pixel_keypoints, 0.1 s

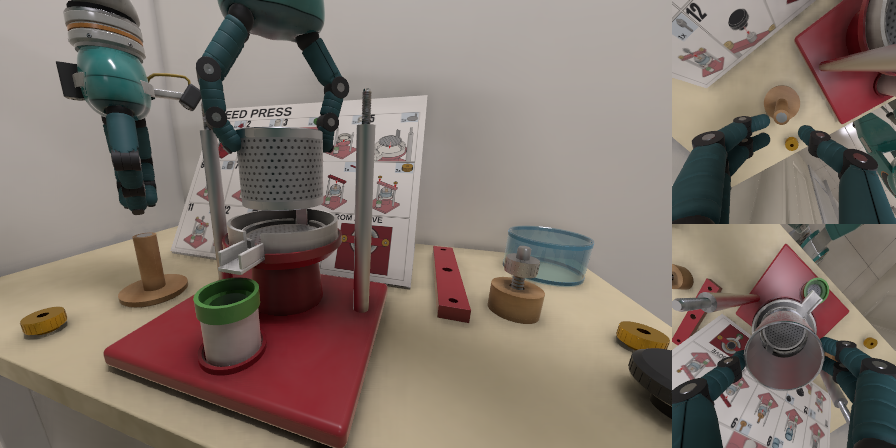R -54 -85 251, -1 96 26, -90 11 -42, 75, tips 0 -47 145, 12 45 147, -12 45 147. L -233 -32 303, 0 97 25, 57 21 -80, 30, tips 0 24 145, 12 -23 146, -12 -23 146. Base. Head 34 15. Camera 174, 0 -97 -26

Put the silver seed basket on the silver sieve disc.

R438168506481386496402384522t500515498i500488499m500488499 L281290499301462493303454505t500500499i500500500m500500500 B500500500 E499500
